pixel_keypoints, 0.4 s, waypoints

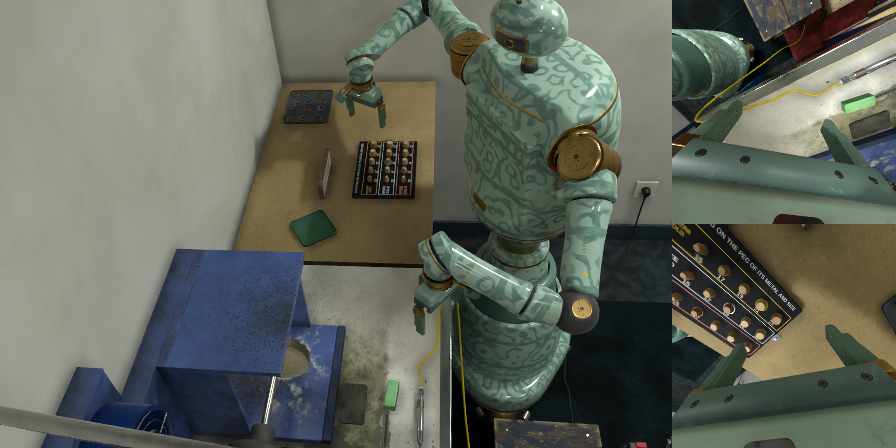R 98 -335 2017, 15 65 75, -78 -38 49, 110. L 234 204 1466, 10 69 72, -72 55 -43, 110. Base. Camera 1358, -10 -69 -72

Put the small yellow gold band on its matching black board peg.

R521240543543293544508283536 L601582500 B500500500
